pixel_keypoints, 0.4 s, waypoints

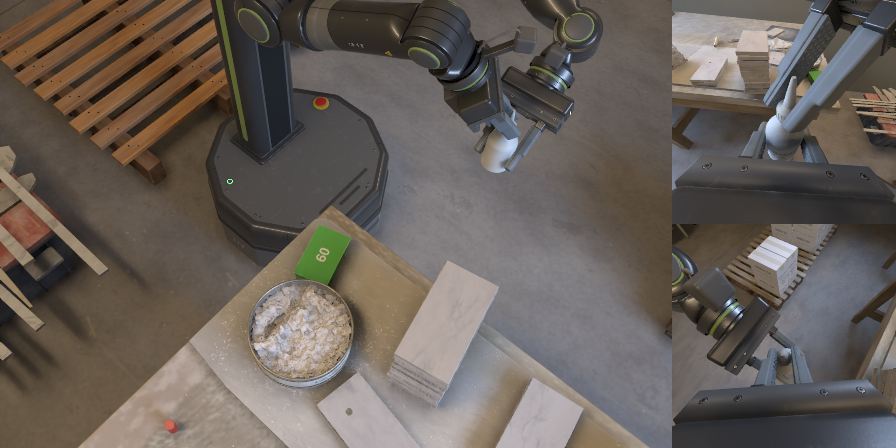R 251 -145 900, 62 41 67, -4 87 -50, 19. L 245 -107 953, -54 83 13, -77 -55 32, 43. Camera 1698, 0 -49 -87

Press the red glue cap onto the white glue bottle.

R632278499669324506673374494 L704294500642380499675409501
